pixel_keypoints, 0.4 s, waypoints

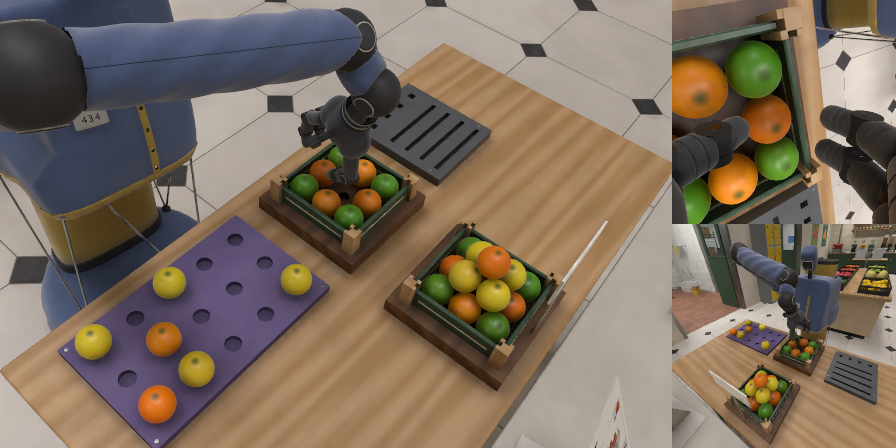R -23 -131 1184, -32 26 91, -46 -88 9, 55, tips 0 -40 176, 15 38 178, -15 38 178. Base. Camera 945, 8 -63 -77

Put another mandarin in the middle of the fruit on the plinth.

R463394426459468427442410438t500500500i500501500m500501500 B500500500
